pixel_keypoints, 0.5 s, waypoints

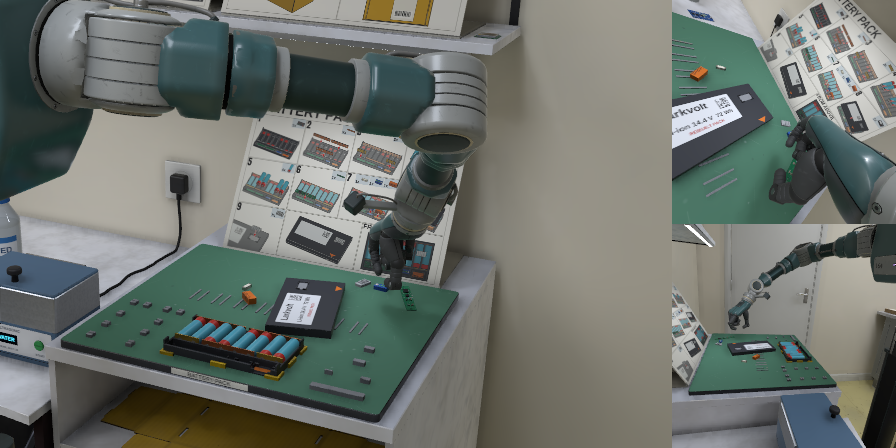R 77 95 1543, -5 94 34, -28 -34 90, 22, tips 16 21 107, 17 71 107, 6 44 74, -10 40 66, -21 39 60. Base. Camera 677, 4 -94 -34

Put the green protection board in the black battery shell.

R579497527576606528572592525t501502499i500500500m500500500r500500501l500500500 B500500500
